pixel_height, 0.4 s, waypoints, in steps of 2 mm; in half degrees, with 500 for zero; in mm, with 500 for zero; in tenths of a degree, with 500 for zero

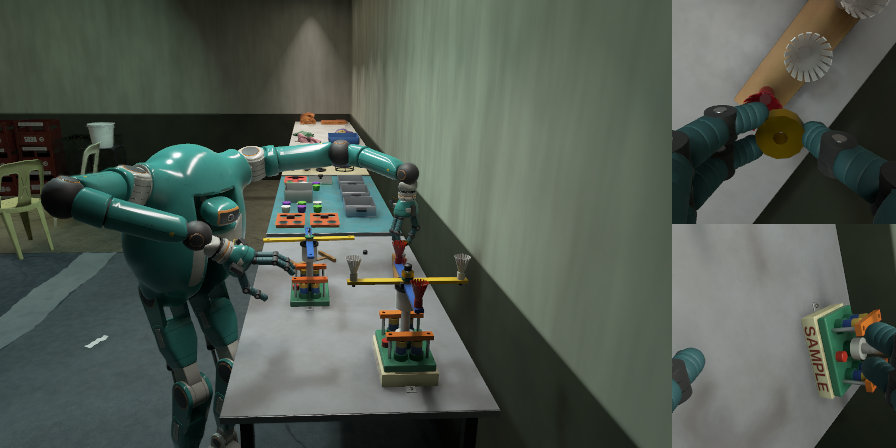R -150 528 1225, 77 60 22, 64 -75 -17, 98, tips 0 -58 146, 12 56 147, -12 57 146. L 239 569 1686, 0 100 1, 85 0 53, 19, tips 0 18 145, 12 -17 147, -12 -19 147. Base. Camera 1506, 0 29 96, 100 -1 0

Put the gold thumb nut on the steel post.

R288279476554508490501t500500500i500500500m500500500 L404240468500500500486t500485494i500511496m500512496
